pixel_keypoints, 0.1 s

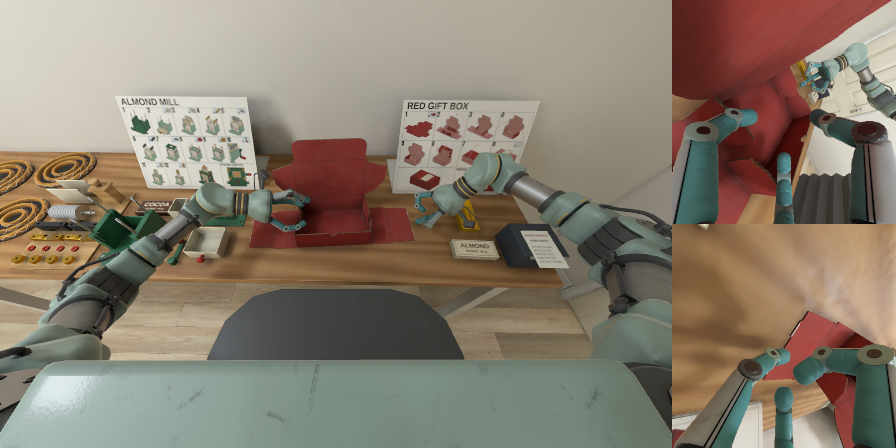R 268 -12 721, -50 52 69, -86 -25 -44, 10, tips 0 -1 147, 17 9 109, -16 9 109. L -100 -44 662, 93 7 37, 34 -57 -75, 67, tips 0 41 147, 37 -22 147, -35 -21 147. Base. Head 0 55. Camera 617, 0 -57 -82

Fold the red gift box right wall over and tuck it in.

R608466525582500525573496520t500500500i500500500m500500500 L424475515470464507462495520t500500500i504488500m498488500 B500500500
